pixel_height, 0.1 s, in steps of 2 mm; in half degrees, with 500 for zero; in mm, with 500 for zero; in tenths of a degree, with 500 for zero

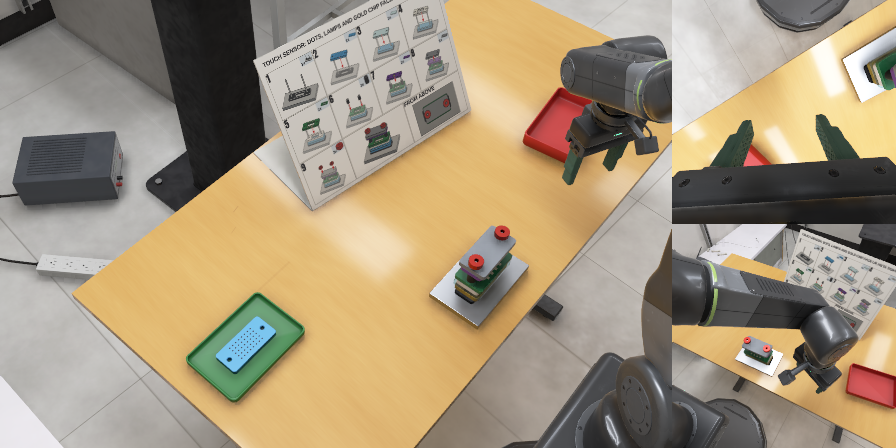R 422 922 808, 0 100 0, -92 0 -39, 70. Base. Camera 1863, 0 80 60, 100 0 0

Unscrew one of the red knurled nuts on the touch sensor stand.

R574177470500550500470 B500500500
